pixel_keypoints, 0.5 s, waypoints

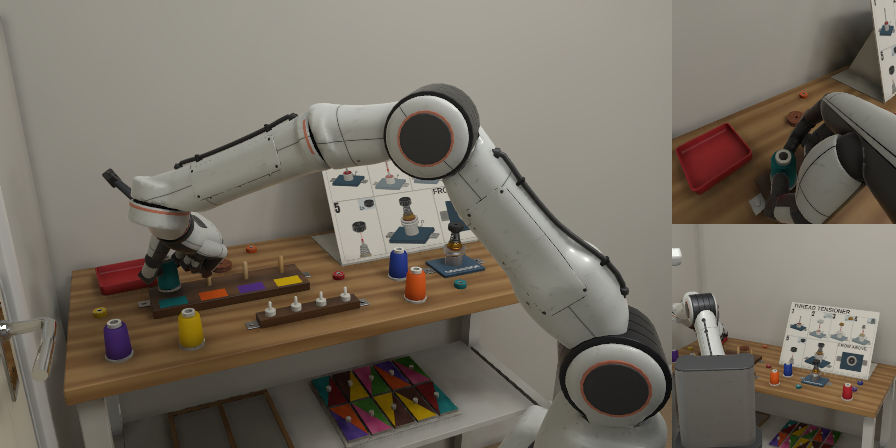R -321 91 1105, -47 69 56, 52 -30 80, 17, tips 24 40 154, 24 92 156, 9 64 89, -15 61 79, -31 59 72. Base. Camera 1378, -2 -94 -34

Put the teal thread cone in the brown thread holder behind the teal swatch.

R352513503328579508336573497t502509497i501492497m500500500r500501500l501499501
